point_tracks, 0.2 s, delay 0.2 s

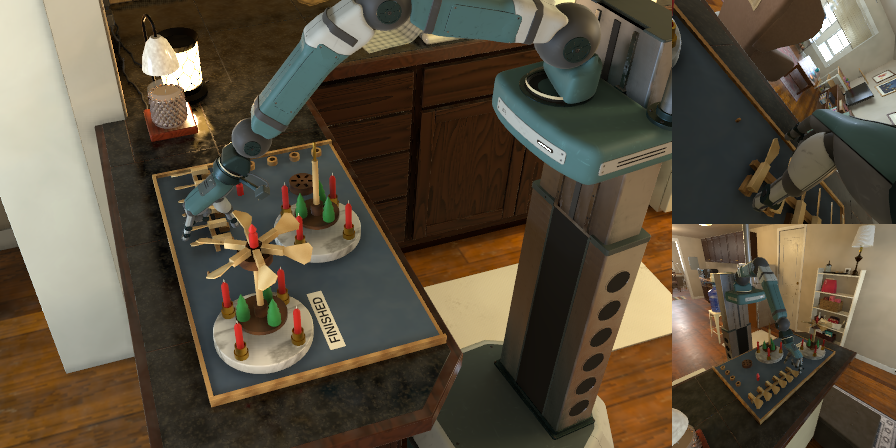R -258 10 1586, 1 64 77, -94 26 -20, 62, tips 15 -5 125, 15 99 126, 7 43 74. Base. Camera 2008, -1 -76 -65
0: (200.4, 188.6, 1.493)
1: (228.1, 222.9, 1.594)
2: (189.1, 233.3, 1.577)
3: (0.015, -0.005, 0.125)
4: (0.015, 0.099, 0.126)
5: (0.007, 0.043, 0.074)
base: (0.000, 0.000, 0.000)

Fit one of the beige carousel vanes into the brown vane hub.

0: (200.9, 191.0, 1.497)
1: (228.4, 225.2, 1.598)
2: (189.6, 235.5, 1.581)
